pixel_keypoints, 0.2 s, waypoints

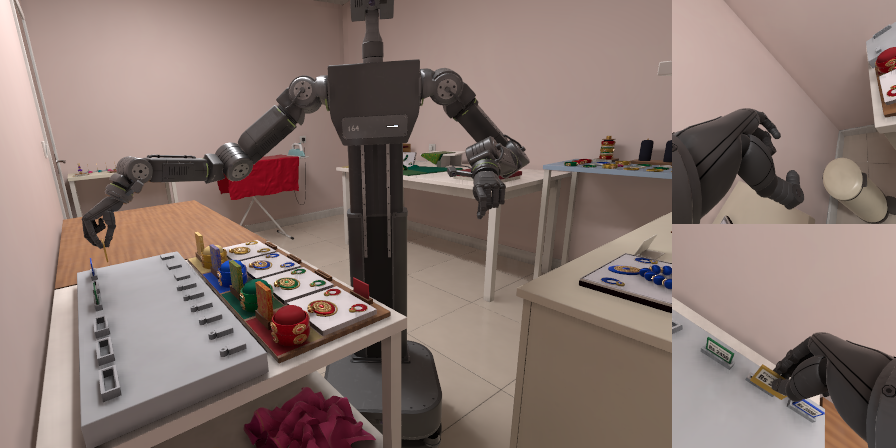R -577 48 925, 11 99 10, -83 14 -54, 0, tips 12 32 104, 20 44 105, 6 44 106, -8 35 47, -18 35 43. L 326 -13 838, -5 99 -10, 27 11 96, 32, tips 13 -9 91, 13 -70 92, 6 -37 62, -8 -34 55, -18 -33 49. Base. Camera 378, -5 -96 -27

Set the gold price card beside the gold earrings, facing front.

R261453502274524501265526501t501511496i499493498m498494497r500500500l500500500 L645412503643491499646488507t500500501i500500500m500500500r500499500l500500500 B470536500
